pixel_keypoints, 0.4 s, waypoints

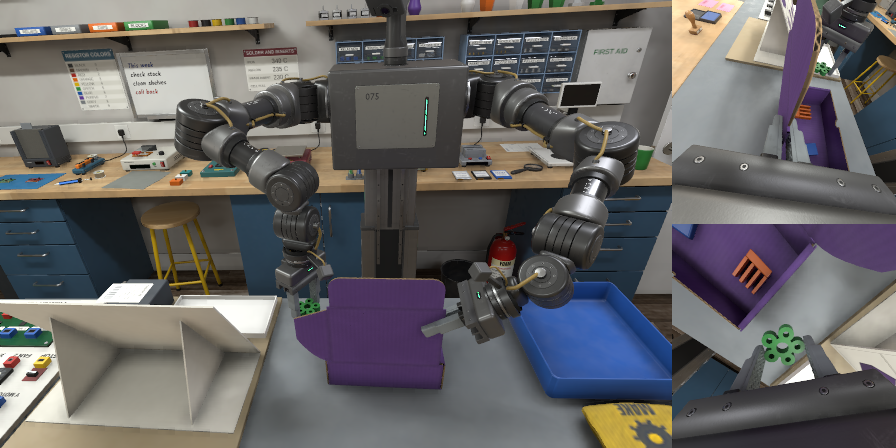R -68 181 844, 4 88 47, -61 40 -69, 53. L 169 187 691, -81 45 39, 15 -47 87, 7. Base. Camera 673, -5 -88 -47

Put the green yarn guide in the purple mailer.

R540575458547631459532657461 L655617502592648497592659506
